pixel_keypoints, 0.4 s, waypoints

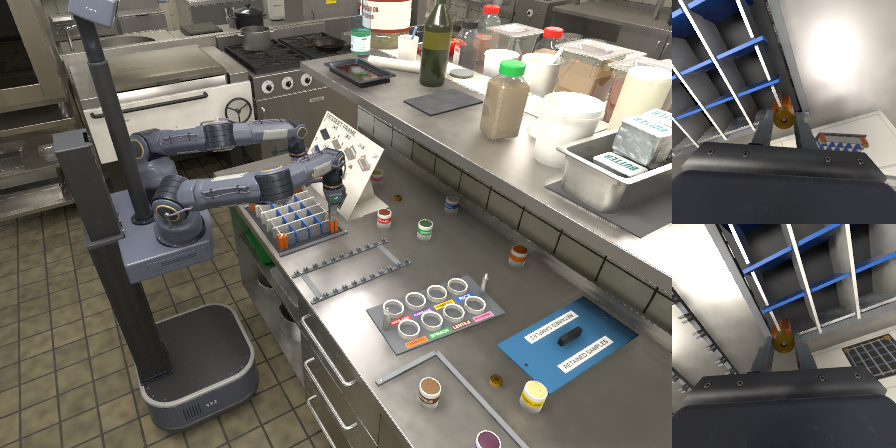R -12 -33 1634, 0 81 59, -22 -57 79, 29. L -147 -171 1823, 1 81 59, -9 -59 81, 29. Base. Camera 1009, 0 -81 -59

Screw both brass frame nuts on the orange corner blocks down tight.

R495442500493488504498481496 L461395500465432495460438504
